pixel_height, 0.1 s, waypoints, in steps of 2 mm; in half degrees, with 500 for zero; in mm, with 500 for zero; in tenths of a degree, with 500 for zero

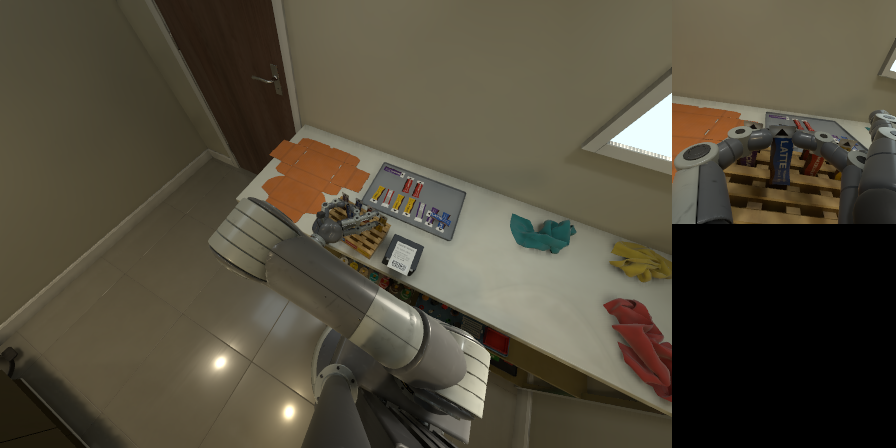R 48 686 472, 60 2 80, 79 -16 -59, 23, tips 0 -26 158, 30 113 166, 0 20 160, -30 113 166. Base. Camera 1658, 0 87 50, 100 0 0

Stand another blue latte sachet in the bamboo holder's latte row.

R347205480499499500485t500502499i500500500m500498499r500500500 B500500500
